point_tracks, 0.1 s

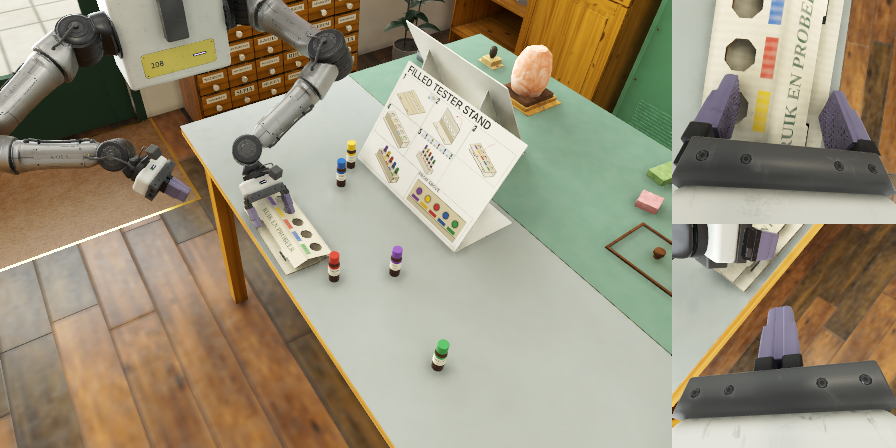R -365 -73 1301, 84 51 19, -26 69 -67, 0. L -154 -20 1352, 37 92 9, -86 38 -35, 80. Base. Camera 986, 1 -70 -72
0: (136.4, 165.7, 1.277)
1: (184.0, 189.6, 1.308)
2: (180.3, 195.1, 1.294)
10: (254.1, 169.8, 1.341)
11: (254.5, 222.5, 1.334)
12: (290.6, 207.5, 1.369)
base: (0.000, 0.000, 0.000)

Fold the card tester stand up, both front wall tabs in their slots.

0: (119.0, 159.5, 1.260)
1: (167.7, 183.8, 1.290)
2: (163.7, 189.3, 1.277)
10: (254.8, 165.2, 1.333)
11: (254.5, 218.2, 1.325)
12: (290.9, 203.7, 1.361)
